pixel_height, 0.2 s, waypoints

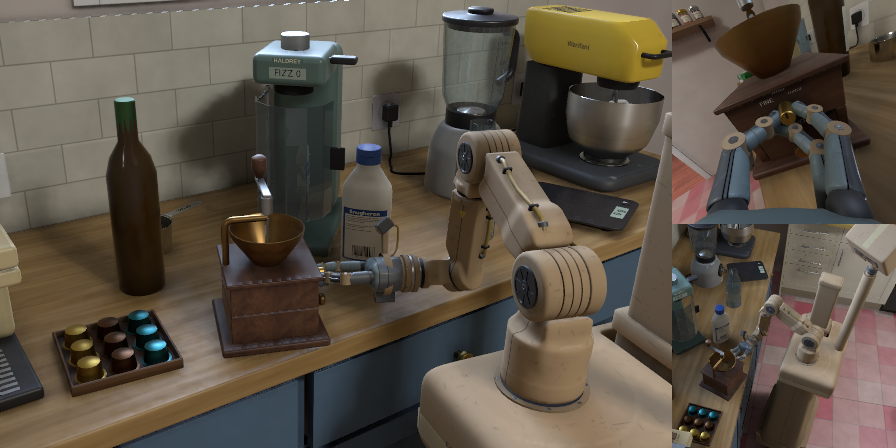R -12 532 999, -99 -3 -16, -16 33 93, 0, tips 0 -8 121, 10 14 123, -10 -6 117. Camera 611, 1 41 91, 100 -2 0

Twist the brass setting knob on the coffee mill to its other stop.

R320274081472501495500t500529478i500470484m500489492
